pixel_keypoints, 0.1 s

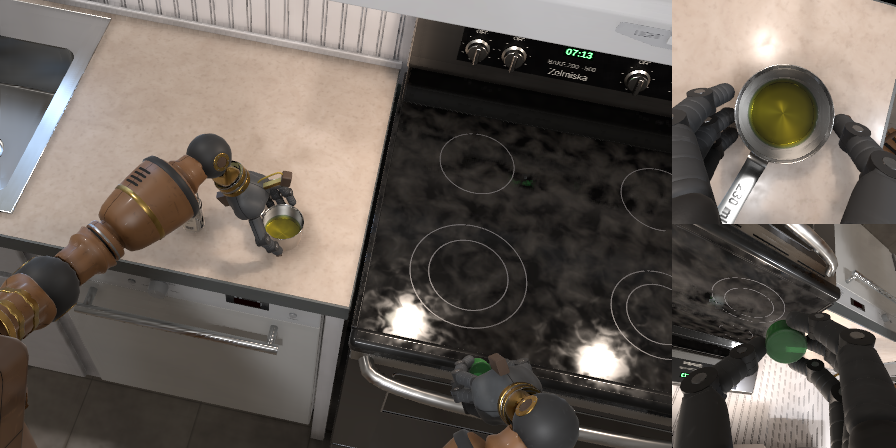R 215 221 1154, -14 -8 99, -93 35 -10, 32, tips 0 -23 144, 23 11 146, 0 26 146, -23 10 146. L -111 1 1494, 44 50 75, -3 84 -54, 88, tips 0 55 145, 23 -51 147, 0 -51 147, -23 -52 147. Camera 1306, 7 -54 -84

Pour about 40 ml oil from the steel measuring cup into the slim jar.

R674758500656714499633729501t500527488i500487495m500479492r500488494 L410452501442539500445465502t500500500i500498500m500498500r500499500
